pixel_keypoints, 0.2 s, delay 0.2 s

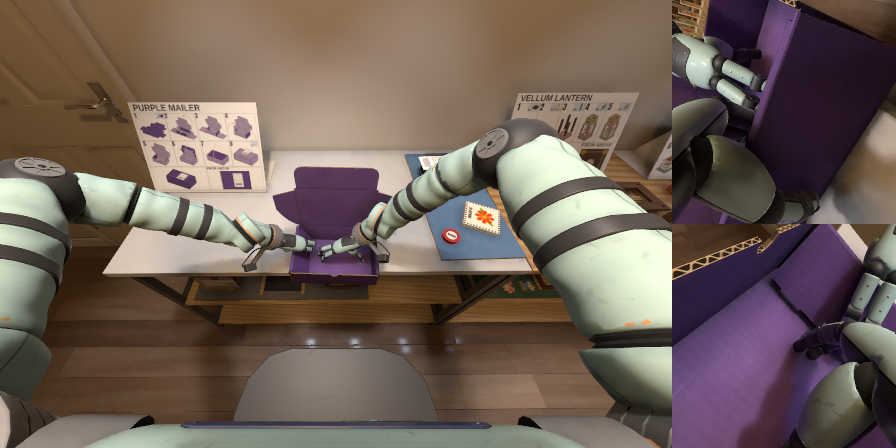R 19 110 676, 0 62 78, -100 -2 1, 81, tips 13 -21 98, 17 99 98, 3 103 95. L -111 71 673, -2 21 98, -100 -3 -1, 36, tips 13 -22 105, 18 -73 105, 3 -69 105. Base. Head 0 49. Camera 1411, 0 -60 -80

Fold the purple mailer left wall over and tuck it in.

R506523516522556513490556514t500512505i500492503m500497502 L456526503454533503470534503t499493500i500501500m500501500 B500500500
